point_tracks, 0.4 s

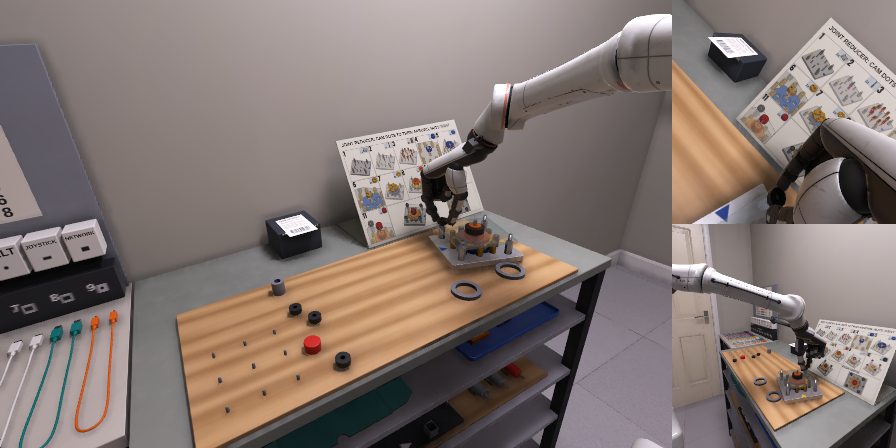R 268 -19 877, 11 91 39, -65 -23 73, 9, tips 20 45 177, 22 87 178, 9 63 98, -14 59 88, -31 58 79. Base. Camera 1257, -8 -91 -42
0: (442.4, 168.5, 0.830)
1: (447.1, 216.5, 0.866)
2: (437.1, 214.0, 0.887)
3: (0.020, 0.045, 0.177)
4: (0.022, 0.087, 0.178)
5: (0.009, 0.063, 0.098)
6: (-0.014, 0.059, 0.088)
7: (-0.031, 0.058, 0.079)
base: (0.000, 0.000, 0.000)

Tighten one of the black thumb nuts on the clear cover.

0: (442.2, 168.4, 0.830)
1: (448.1, 216.7, 0.864)
2: (435.9, 213.7, 0.889)
3: (0.012, 0.042, 0.177)
4: (0.030, 0.091, 0.178)
6: (-0.014, 0.059, 0.087)
7: (-0.030, 0.058, 0.078)
